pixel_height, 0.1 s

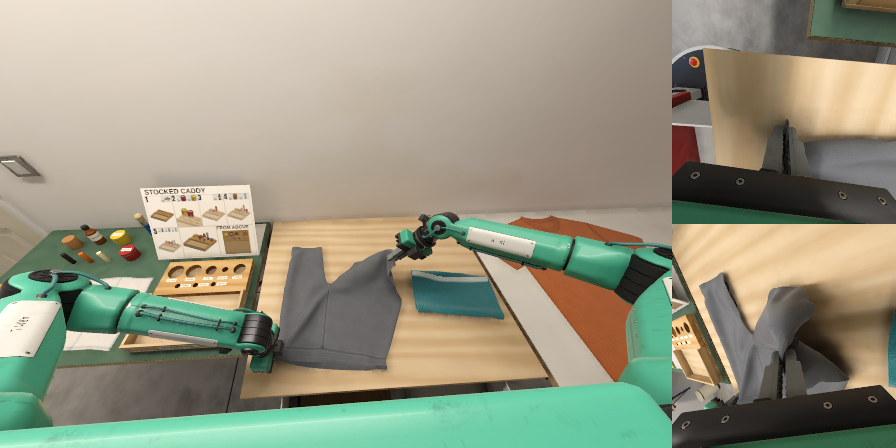R 193 629 453, -54 84 7, 84 54 -6, 5. L -189 762 187, 1 100 1, 4 -1 100, 4. Base. Camera 939, 0 71 70, 100 0 0

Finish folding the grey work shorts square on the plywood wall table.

R392256301500485490499 L272356177500500500499 B500500500
